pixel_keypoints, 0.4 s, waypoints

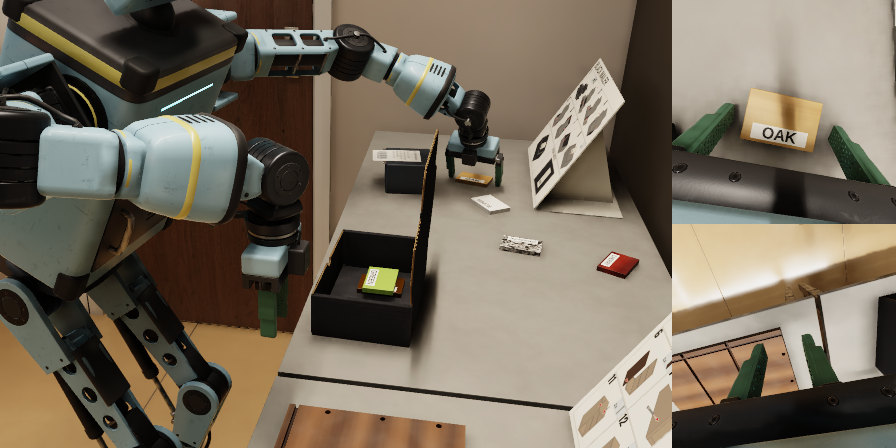R -82 124 966, -2 90 43, 21 -42 89, 40. L 342 -118 1791, 16 66 73, 89 21 -39, 107. Base. Camera 669, 1 -90 -43

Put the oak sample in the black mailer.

R436518500 L636373500654433504619422496 B500500500
